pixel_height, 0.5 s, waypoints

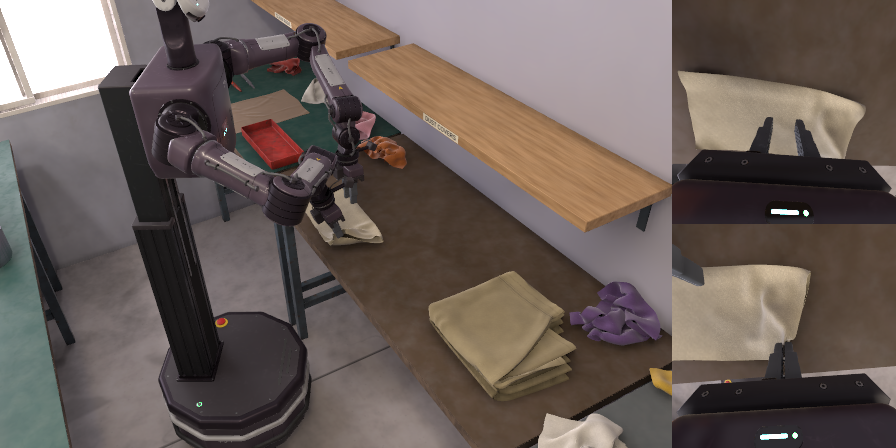R -70 1120 1474, 25 96 12, 45 0 -89, 2. L -29 1095 1618, 1 100 -7, 45 -6 -89, 31. Base. Camera 1176, -4 59 80, 100 7 0

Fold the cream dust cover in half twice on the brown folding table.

R338235048503499499498 L365210073505500503506 B500500500
